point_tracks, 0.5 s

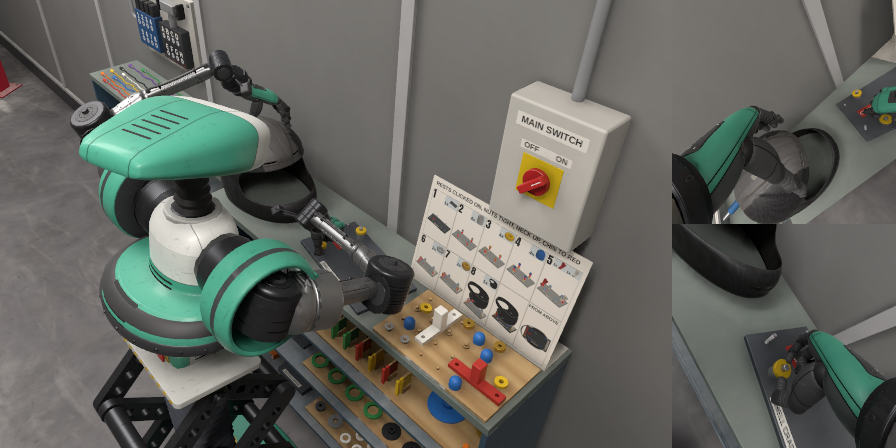R -35 66 1624, 1 78 62, 34 -59 73, 13, tips 17 27 107, 17 65 107, 6 44 65, -10 42 58, -22 41 52. L -183 -256 1584, -1 78 62, -86 32 -41, 96, tips 15 12 123, 21 -106 124, 4 -106 125, -13 -107 122, -28 -104 102. Base. Camera 1095, 0 -78 -62
0: (321.1, 212.3, 1.549)
1: (320.2, 250.6, 1.612)
2: (324.4, 243.3, 1.636)
3: (0.017, 0.027, 0.107)
4: (0.017, 0.065, 0.107)
5: (0.006, 0.044, 0.065)
6: (-0.010, 0.042, 0.058)
7: (-0.022, 0.041, 0.052)
10: (263.9, 86.0, 1.509)
11: (247.2, 132.9, 1.561)
12: (286.2, 122.1, 1.608)
13: (0.015, 0.012, 0.123)
14: (0.021, -0.106, 0.124)
15: (0.004, -0.106, 0.125)
16: (-0.013, -0.107, 0.122)
17: (-0.028, -0.104, 0.102)
base: (0.000, 0.000, 0.000)

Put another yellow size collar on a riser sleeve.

0: (321.6, 212.5, 1.551)
1: (320.5, 251.2, 1.612)
2: (324.9, 243.6, 1.638)
3: (0.017, 0.026, 0.107)
4: (0.017, 0.067, 0.107)
6: (-0.010, 0.041, 0.058)
7: (-0.021, 0.040, 0.053)
10: (264.0, 86.0, 1.510)
11: (247.2, 133.0, 1.561)
12: (286.3, 122.2, 1.608)
